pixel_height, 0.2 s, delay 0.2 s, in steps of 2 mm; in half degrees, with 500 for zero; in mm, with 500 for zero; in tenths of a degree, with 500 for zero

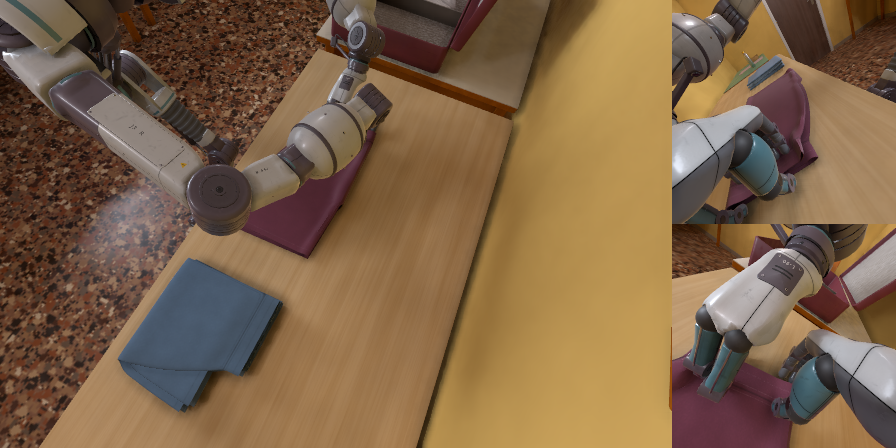R 145 876 716, -3 100 -4, 42 5 91, 36, tips 21 30 153, 30 86 154, 6 86 155. L 48 876 755, -3 100 -8, 41 9 91, 36, tips 21 -30 153, 30 -86 155, 6 -86 155. Base. Camera 1699, 5 91 40, 100 -5 0

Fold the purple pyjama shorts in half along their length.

R365132410499500501495t500504500i500498500m500497500 L335121410496500501496t500497500i500503500m500503500 B500500500
